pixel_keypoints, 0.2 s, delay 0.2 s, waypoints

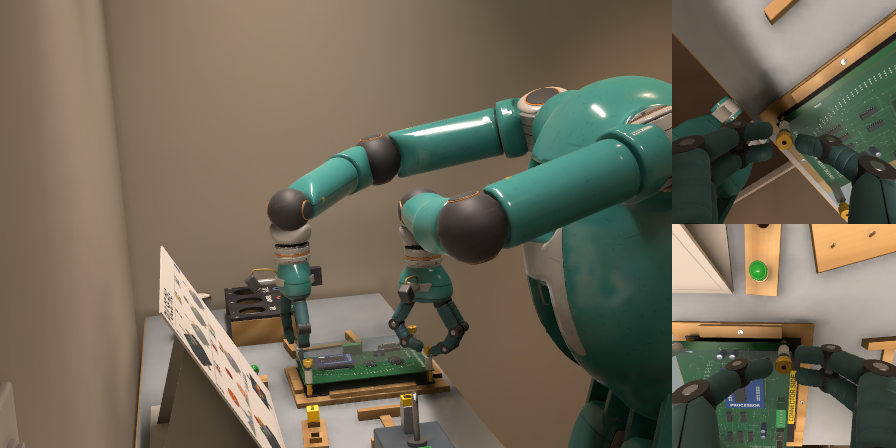R -62 206 1870, 7 98 19, -22 -17 96, 19, tips 0 -19 130, 12 18 131, -12 18 130. L 149 207 1774, 6 98 19, -85 -4 53, 19, tips 0 19 130, 12 -18 130, -12 -17 131. Base. Camera 600, -7 -98 -18

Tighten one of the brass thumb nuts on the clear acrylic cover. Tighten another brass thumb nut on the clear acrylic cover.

R458576500474679505451677495t500499500i500500499m500500500 L587582500579693490603686511t500500500i500499500m500499500 B500500500
